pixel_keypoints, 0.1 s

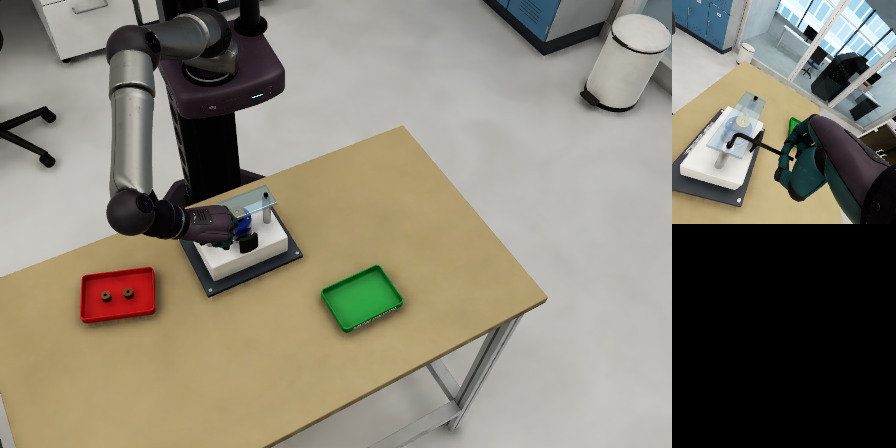R -228 29 1296, 5 48 88, 93 -35 14, 0, tips 18 38 105, 19 52 108, 7 45 62, -10 43 56, -22 41 51. Base. Camera 1255, 5 -60 -80

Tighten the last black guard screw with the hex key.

R370473506378525503391518504t502510495i503488492r500500500l501499501 B500500500
